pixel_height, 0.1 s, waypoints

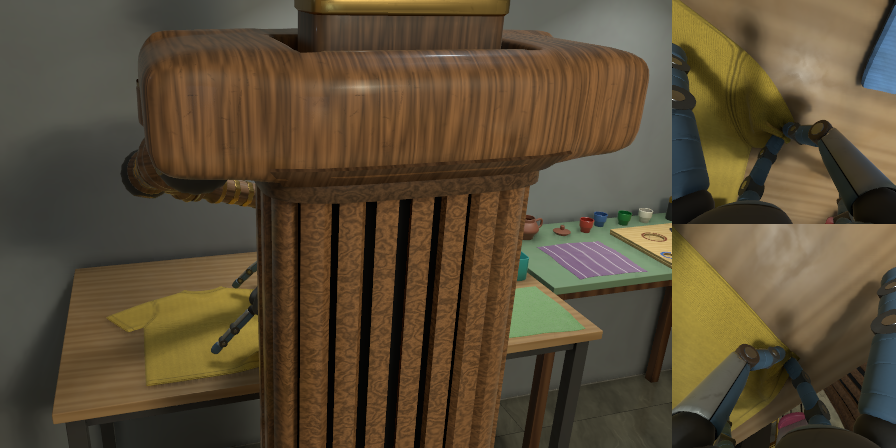R -119 853 1351, 0 100 0, 29 0 -96, 5, tips 0 -11 179, 146 0 157, 0 14 178, -146 0 158. L -118 853 1606, 0 100 0, 25 0 97, 5, tips 0 11 179, 146 0 157, 0 -13 179, -146 0 157. Base. Camera 872, 1 37 93, 100 -3 0

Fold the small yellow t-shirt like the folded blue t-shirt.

R276346018500500500495t500506500i500500500m499500500r500500500 L284297017499500500495t500494500i500500500m499501500r500500500 B500501500
